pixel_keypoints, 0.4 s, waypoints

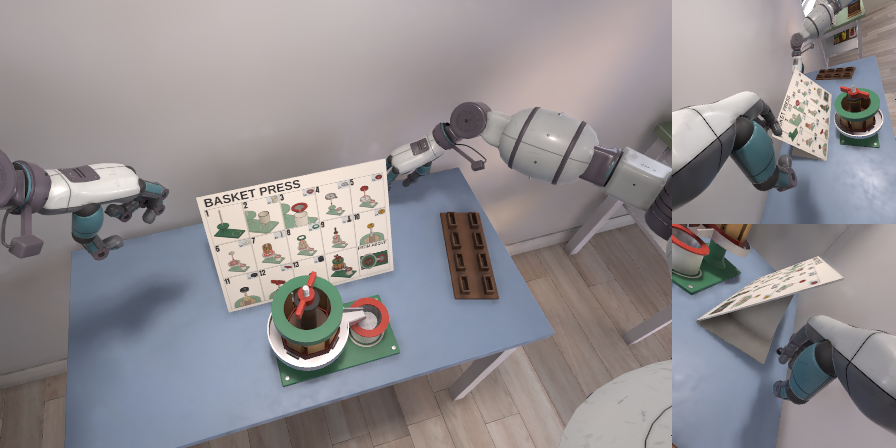R 160 -107 1172, -18 43 89, -96 11 -25, 34, tips 21 31 153, 30 85 155, 6 85 155. L -317 13 704, -1 56 83, -63 64 -44, 23, tips 24 -28 133, 25 -88 135, 8 -54 93. Base. Camera 1018, 3 -56 -83

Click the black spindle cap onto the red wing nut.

R527415537525449533508452535t500500500i500499500m500500500 L266439500286526498311497501t500500500i500500500m500500500 B500500500
